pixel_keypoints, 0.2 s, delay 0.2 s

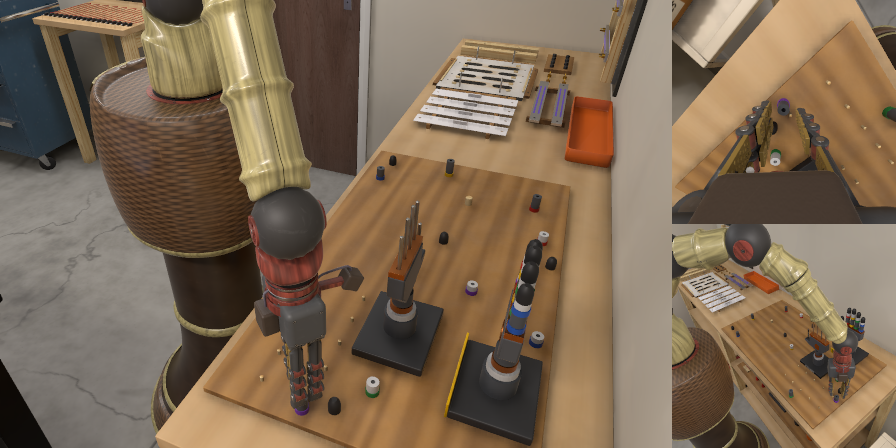R -52 222 737, 1 81 59, -45 -53 72, 34. Base. Camera 693, 0 -81 -58

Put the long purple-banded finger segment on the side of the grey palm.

R460667528471771525457730524 B500500500
